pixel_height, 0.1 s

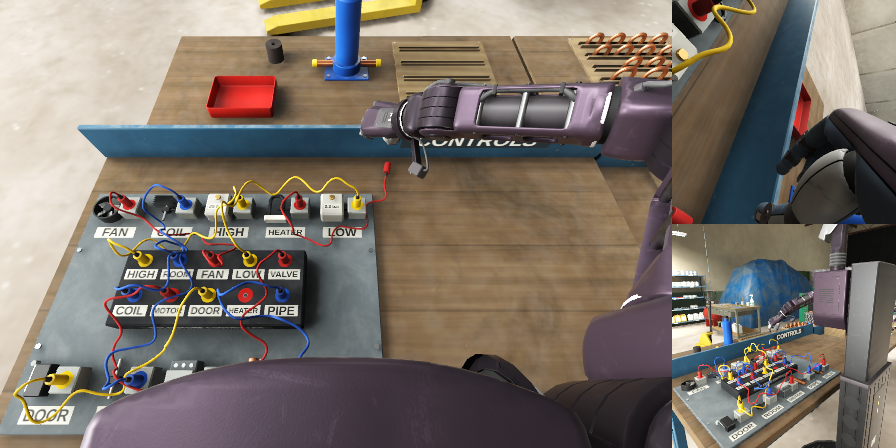R 88 465 440, 19 87 46, -93 2 36, 16, tips 12 19 104, 13 59 105, 6 37 62, -8 34 55, -18 33 50. Base. Head 0 62. Camera 611, 0 88 47, 100 0 0

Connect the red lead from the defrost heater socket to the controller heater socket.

R387147106532488492500t500499500i500500500m500499500r500500500l500500500 B500500500 E501500
